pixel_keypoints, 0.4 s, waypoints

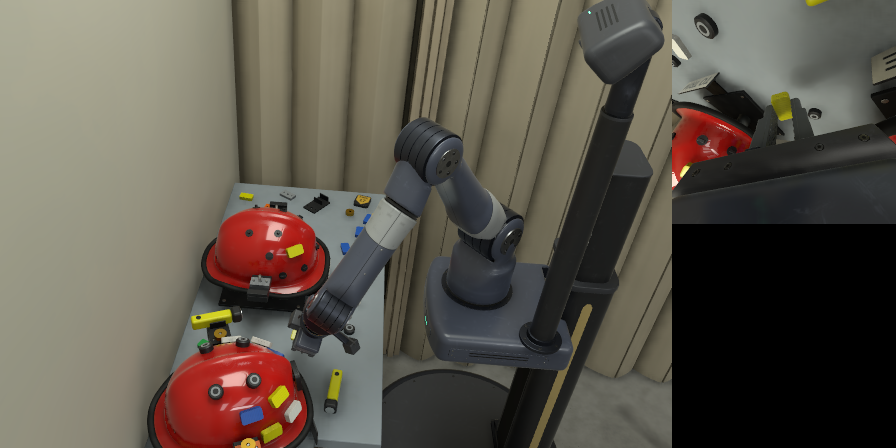R -75 237 1419, -29 35 89, -26 86 -43, 21. Base. Camera 1125, 5 -79 -61

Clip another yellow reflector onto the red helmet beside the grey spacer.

R477650504460627501458641513 B500500500
